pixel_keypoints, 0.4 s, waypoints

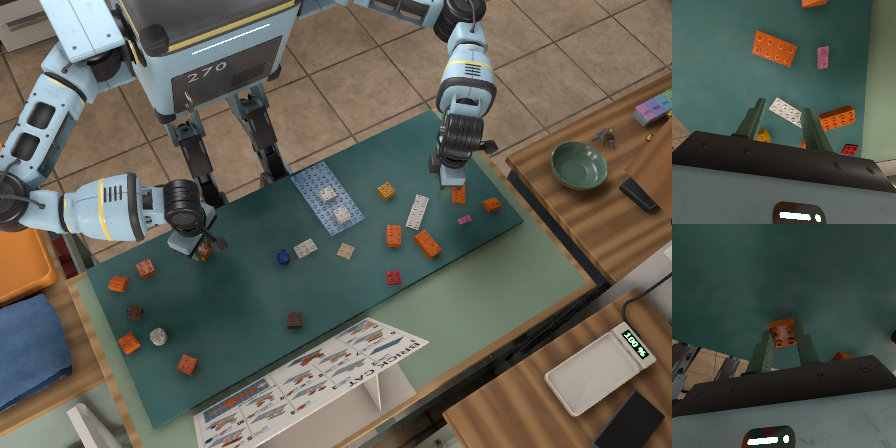R -303 55 1276, -4 46 89, -42 80 -43, 30. L 246 -89 1331, -5 46 89, 1 89 -46, 49. Base. Camera 2019, 4 -47 -88

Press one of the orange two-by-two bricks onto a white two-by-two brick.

R427463511437494507425510513 L615399500 B500500500
